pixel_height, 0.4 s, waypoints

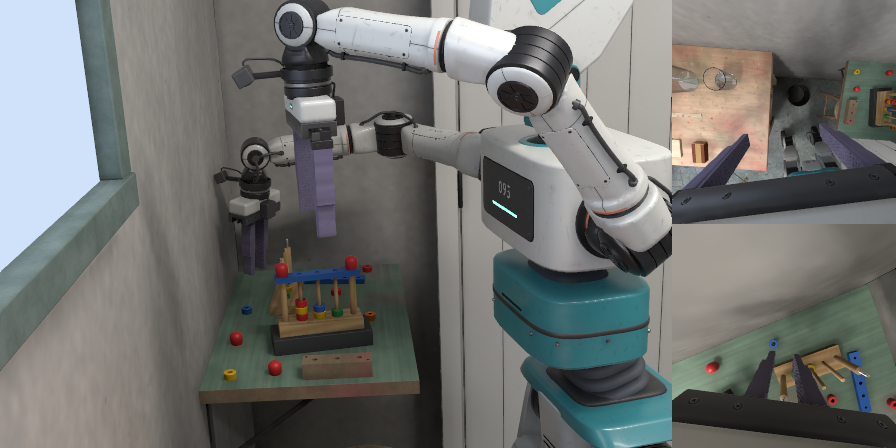R -219 645 1882, -9 99 6, 52 0 85, 32. L -47 336 1186, 0 100 0, -21 0 98, 128. Base. Camera 750, -2 28 96, 100 6 0

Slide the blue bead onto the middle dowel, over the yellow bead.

R245293045502474507500 L316213415 B500500500
